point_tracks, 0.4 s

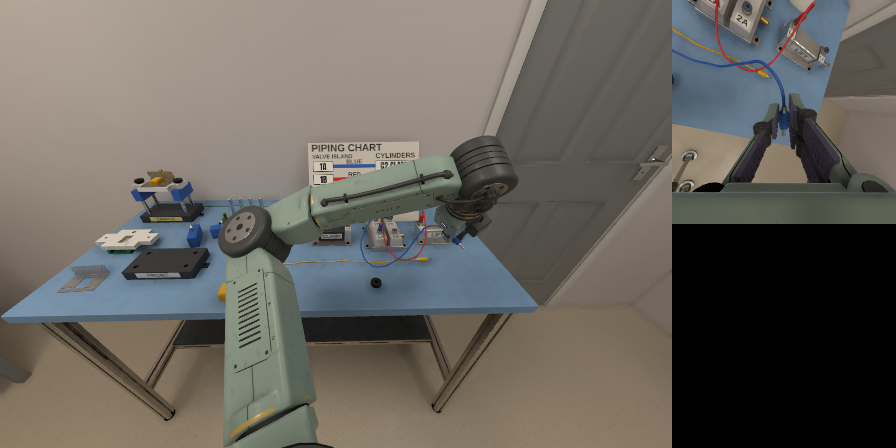R 270 22 521, 30 38 87, 81 -59 -1, 11. Base. Camera 488, 0 -82 -57
0: (461.2, 210.1, 0.416)
1: (445.6, 236.5, 0.521)
2: (456.6, 228.6, 0.521)
base: (0.000, 0.000, 0.000)

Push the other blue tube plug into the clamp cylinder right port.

0: (427.3, 213.0, 0.398)
1: (420.3, 223.2, 0.513)
2: (429.5, 221.3, 0.506)
